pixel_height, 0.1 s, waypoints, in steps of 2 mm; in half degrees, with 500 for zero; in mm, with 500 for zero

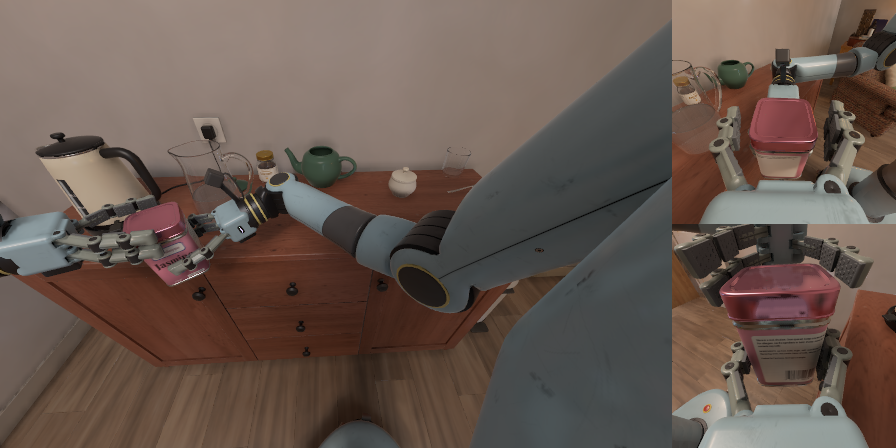R -292 302 267, -82 21 -53, -54 0 84, 72. L -283 227 272, 83 13 54, 54 0 -84, 100. Camera 1221, 0 66 76, 100 0 0

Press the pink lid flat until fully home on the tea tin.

R171253459500501500491 L158220495500500500500
